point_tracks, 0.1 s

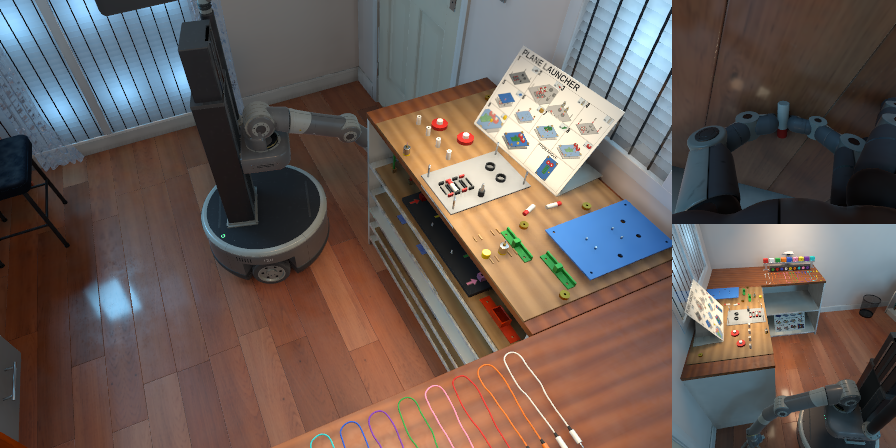R 278 -91 2642, 5 66 75, 71 -56 44, 10, tips 0 -19 158, 30 123 159, 0 14 160, -30 121 160. Base. Camera 1955, -5 -65 -76
0: (387.6, 190.1, 2.552)
1: (385.1, 207.5, 2.635)
2: (388.8, 204.5, 2.648)
3: (0.000, -0.019, 0.158)
4: (0.030, 0.123, 0.159)
5: (0.000, 0.014, 0.160)
6: (-0.030, 0.121, 0.160)
base: (0.000, 0.000, 0.000)

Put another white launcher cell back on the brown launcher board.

0: (387.5, 190.1, 2.551)
1: (385.6, 207.0, 2.637)
2: (388.1, 204.9, 2.646)
3: (0.000, -0.017, 0.156)
4: (0.030, 0.115, 0.165)
5: (0.000, 0.009, 0.158)
6: (-0.030, 0.113, 0.166)
